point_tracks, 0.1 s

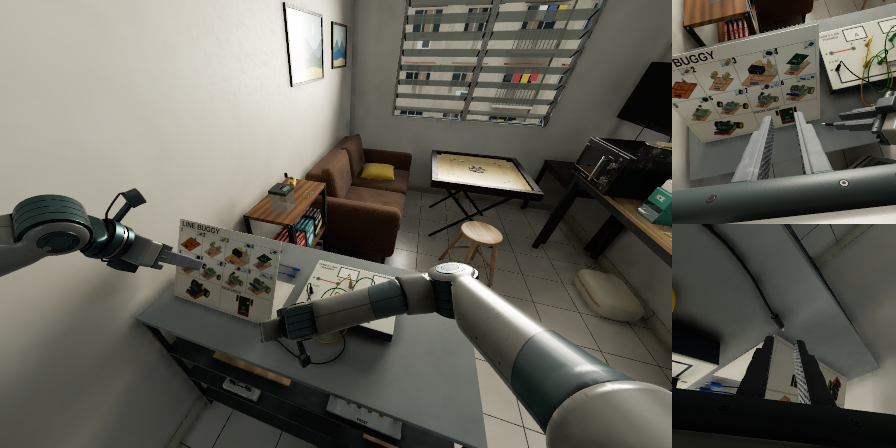R -193 324 734, -46 42 78, -85 3 -52, 28. L -356 94 586, 22 36 91, 92 22 -31, 28. Base. Camera 768, 0 -81 -59
0: (283.3, 325.5, 0.640)
1: (279.5, 326.8, 0.747)
2: (264.1, 330.9, 0.722)
10: (142.9, 248.7, 0.477)
11: (196.7, 264.1, 0.578)
12: (182.3, 258.7, 0.593)
base: (0.000, 0.000, 0.000)

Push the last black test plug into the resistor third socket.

0: (282.3, 326.3, 0.640)
1: (278.9, 325.7, 0.749)
2: (264.2, 333.0, 0.722)
